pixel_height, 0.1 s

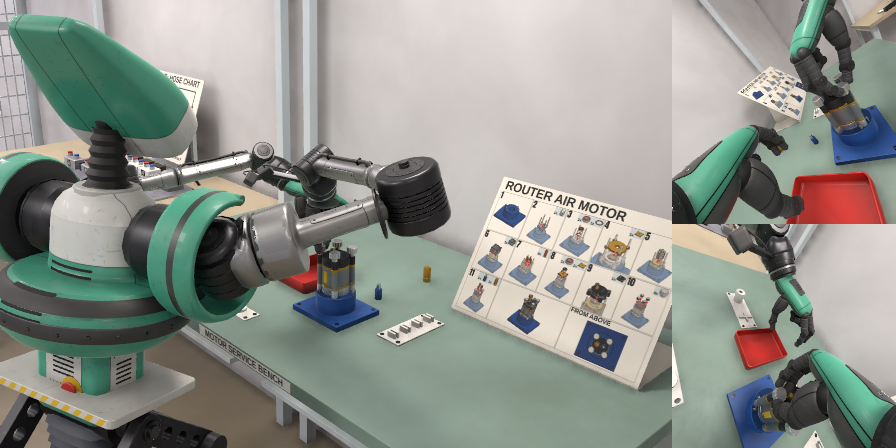R -29 570 1438, -1 100 -1, 23 2 97, 13, tips 14 33 124, 23 61 125, 6 61 125, -10 41 57, -21 41 52. L -22 602 1601, 31 94 -13, -86 34 37, 68, tips 15 -5 125, 24 -88 125, 6 -88 125, -10 -40 66, -22 -39 60. Base. Camera 722, 0 34 94, 100 -1 0

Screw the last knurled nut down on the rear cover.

R319243153500552498487t503517495i498491497m499493497r500500500l501500500 L324230120500500500501t500501500i500500500m500500500r500500500l500500500 B500500500
